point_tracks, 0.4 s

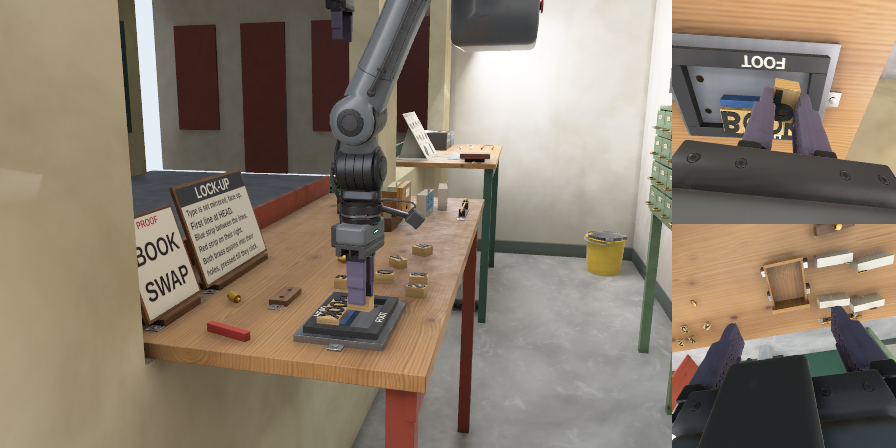R 18 -543 1799, 1 98 21, 29 -20 94, 94. L 41 115 1018, 1 98 21, -40 20 -90, 23. Base. Camera 395, -1 -98 -21
0: (341.2, -8.2, 1.774)
1: (335.7, 33.9, 1.745)
2: (346.7, 37.1, 1.852)
10: (359.8, 221.5, 0.993)
11: (354.9, 297.0, 0.999)
12: (364.3, 289.3, 1.037)
base: (0.000, 0.000, 0.000)

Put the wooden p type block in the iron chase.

0: (341.2, -8.2, 1.774)
1: (335.7, 33.9, 1.746)
2: (346.7, 37.1, 1.852)
10: (361.1, 223.4, 0.978)
11: (359.4, 298.1, 0.993)
12: (362.4, 294.4, 1.011)
